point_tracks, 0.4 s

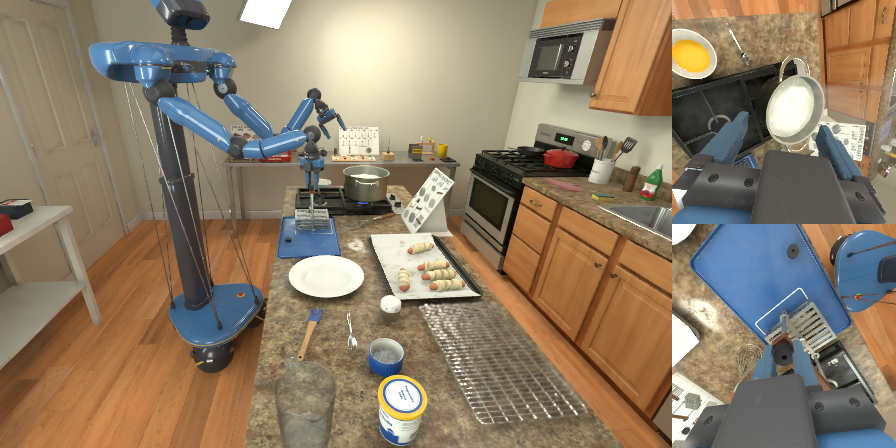R -105 -167 1475, -2 91 41, -92 -18 34, 25. L 1 -501 1835, 51 76 39, 82 -31 -48, 94. Base. Camera 1601, 2 -91 -42
0: (311.1, 158.1, 1.425)
1: (315.9, 185.8, 1.467)
2: (306.6, 184.3, 1.482)
10: (323.6, 112.0, 1.788)
11: (343.8, 126.9, 1.807)
12: (326.7, 136.0, 1.862)
base: (0.000, 0.000, 0.000)

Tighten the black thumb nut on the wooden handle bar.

0: (311.1, 158.0, 1.425)
1: (314.3, 185.8, 1.465)
2: (308.4, 184.1, 1.485)
10: (323.6, 112.0, 1.788)
11: (343.8, 126.9, 1.807)
12: (326.7, 136.0, 1.863)
